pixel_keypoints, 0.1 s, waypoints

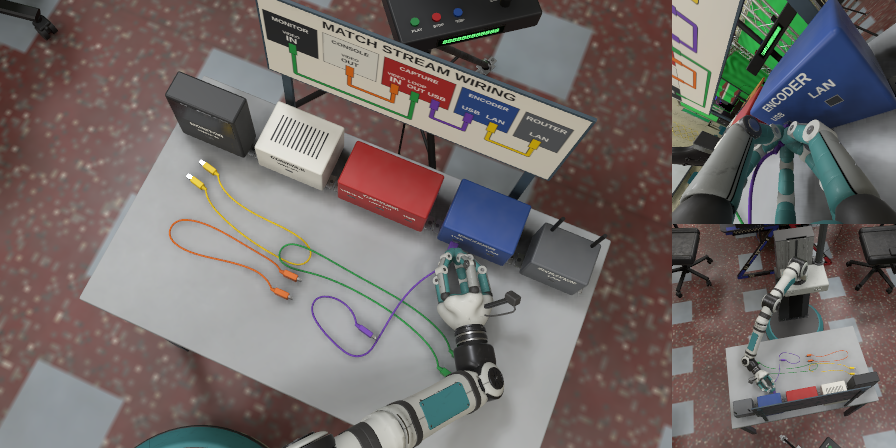R 235 61 1396, -10 -91 41, -26 42 87, 6, tips 0 -10 143, 5 -1 141, 5 9 142, -5 13 144, -10 -7 143. Base. Camera 1403, 0 -30 -95

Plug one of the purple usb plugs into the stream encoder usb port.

R629628500621535497615546501t500519486i477507480m485477479r515473475l528514475 B500501500
